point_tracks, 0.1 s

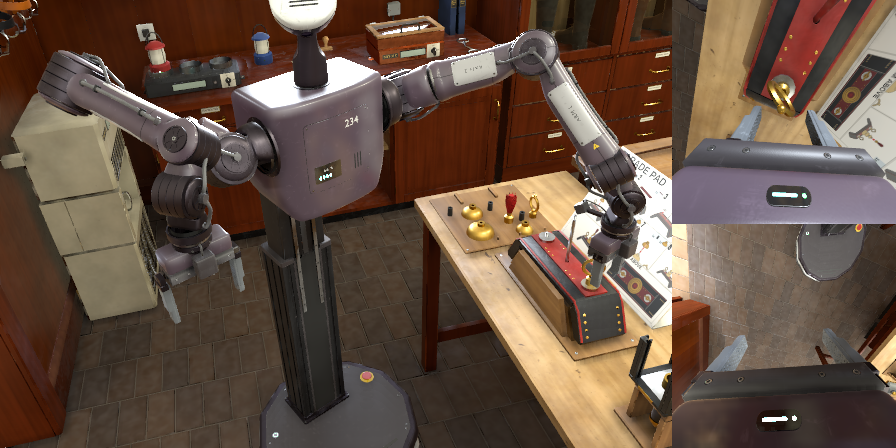R -218 127 999, 7 82 57, 81 -39 45, 110. L 616 115 1341, 8 82 57, 82 -37 43, 64. Base. Camera 1061, -7 -82 -57
0: (191.6, 240.9, 0.931)
1: (171.0, 314.9, 0.970)
2: (240.1, 281.1, 1.029)
10: (615.2, 230.7, 1.273)
11: (616.3, 266.0, 1.360)
12: (593.3, 281.1, 1.323)
base: (0.000, 0.000, 0.000)

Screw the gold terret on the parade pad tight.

0: (191.9, 239.6, 0.932)
1: (171.2, 313.6, 0.971)
2: (240.3, 280.0, 1.030)
10: (603.3, 228.1, 1.289)
11: (605.0, 263.2, 1.376)
12: (582.0, 278.0, 1.339)
